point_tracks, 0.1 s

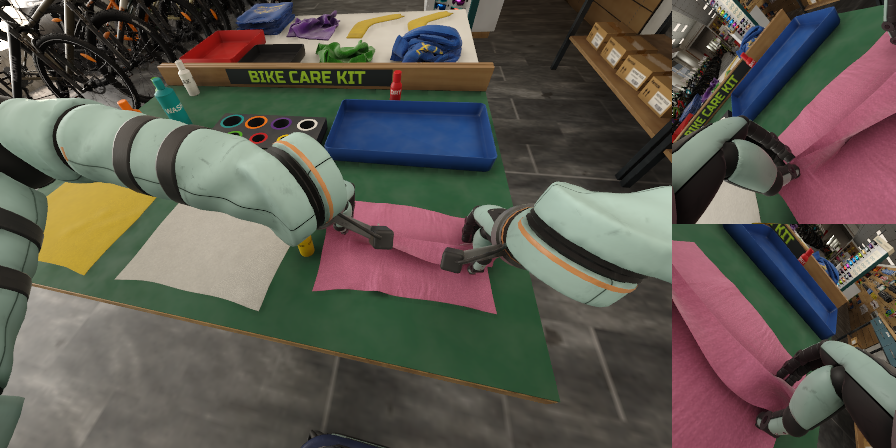R 202 41 386, 8 61 79, 21 -79 58, 41, tips 12 12 104, 18 66 105, 4 65 105. L 12 5 406, 8 61 79, -21 78 -58, 0, tips 15 -37 102, 18 -48 105, 4 -47 104. Base. Camera 359, -8 -61 -79
0: (505.7, 194.6, 0.291)
1: (472.4, 268.5, 0.369)
2: (468.8, 234.0, 0.404)
3: (0.012, 0.012, 0.104)
4: (0.018, 0.066, 0.105)
5: (0.004, 0.065, 0.105)
10: (336.3, 166.4, 0.312)
11: (341.2, 231.3, 0.401)
12: (343.7, 221.2, 0.412)
13: (0.015, -0.037, 0.102)
14: (0.018, -0.048, 0.105)
15: (0.004, -0.047, 0.104)
base: (0.000, 0.000, 0.000)

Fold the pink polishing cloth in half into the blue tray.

0: (504.5, 196.8, 0.294)
1: (471.1, 260.7, 0.380)
2: (469.3, 243.8, 0.397)
3: (0.014, 0.038, 0.098)
4: (0.018, 0.050, 0.102)
5: (0.004, 0.058, 0.103)
10: (336.5, 166.3, 0.312)
11: (341.3, 231.2, 0.401)
12: (343.8, 221.1, 0.413)
13: (0.017, -0.065, 0.085)
14: (0.016, -0.025, 0.093)
15: (0.004, -0.038, 0.100)
